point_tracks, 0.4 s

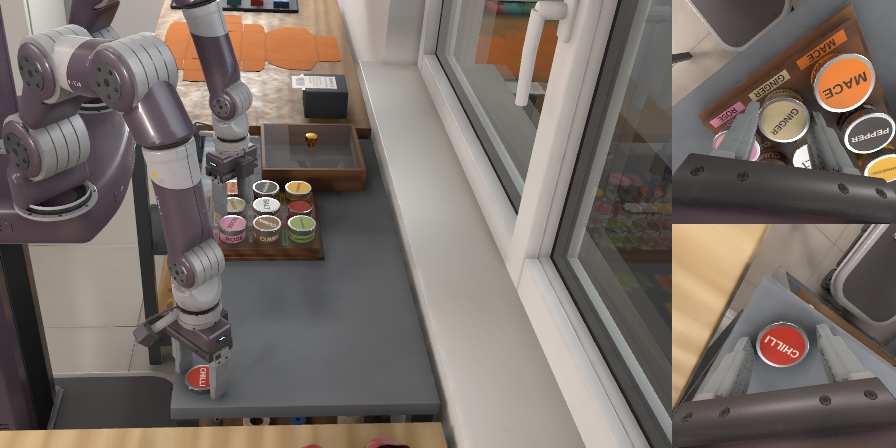R -212 238 1212, -6 83 56, -76 -40 51, 70. L -208 -43 1551, -6 83 55, 63 -39 66, 54. Base. Camera 893, 6 -83 -55
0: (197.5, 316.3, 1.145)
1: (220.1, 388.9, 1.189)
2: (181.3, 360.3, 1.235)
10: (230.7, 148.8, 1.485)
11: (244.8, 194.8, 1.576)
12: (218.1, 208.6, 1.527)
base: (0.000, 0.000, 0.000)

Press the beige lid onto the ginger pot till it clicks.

0: (198.1, 316.5, 1.144)
1: (220.6, 389.2, 1.188)
2: (181.8, 360.5, 1.234)
10: (230.7, 153.3, 1.491)
11: (242.9, 199.8, 1.578)
12: (219.8, 211.8, 1.535)
